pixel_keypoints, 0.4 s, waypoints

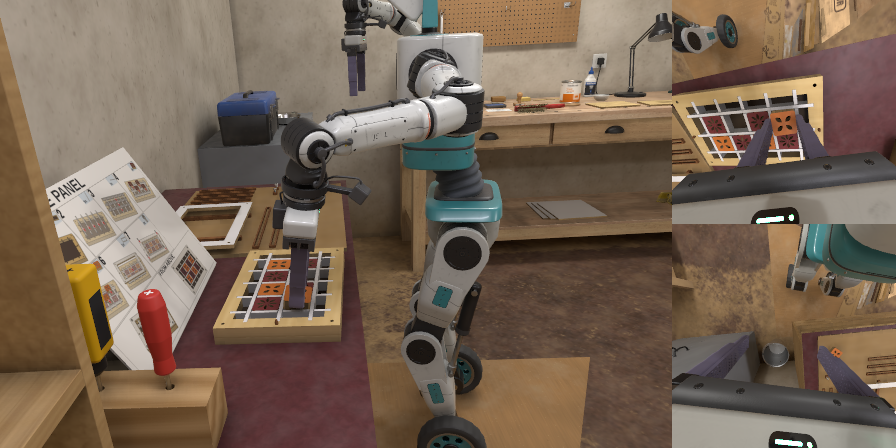R 71 -436 1637, 5 94 35, -23 35 -91, 128. L -63 111 842, -9 87 48, -3 48 -88, 43. Base. Camera 450, -5 -94 -35

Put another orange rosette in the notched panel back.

L459504517459615510462589501 B500500500
